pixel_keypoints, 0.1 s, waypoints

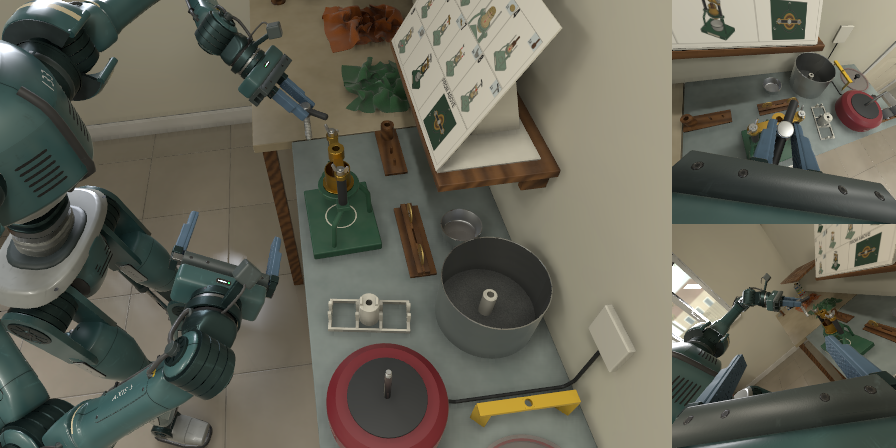R -144 15 712, 4 -68 73, 92 30 24, 110. L -61 -224 978, 75 59 31, -36 75 -56, 21. Base. Camera 965, -6 -61 -79

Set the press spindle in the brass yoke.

R381614500 L421264499468332505472322494 B500500500
